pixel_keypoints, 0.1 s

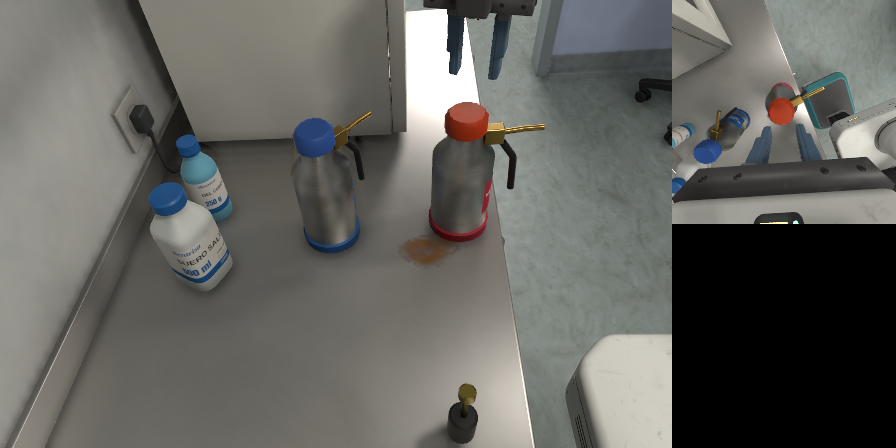R 161 -185 585, 12 65 75, 91 23 -35, 34. Camera 622, -12 -65 -75

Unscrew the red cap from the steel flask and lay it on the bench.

R644129522
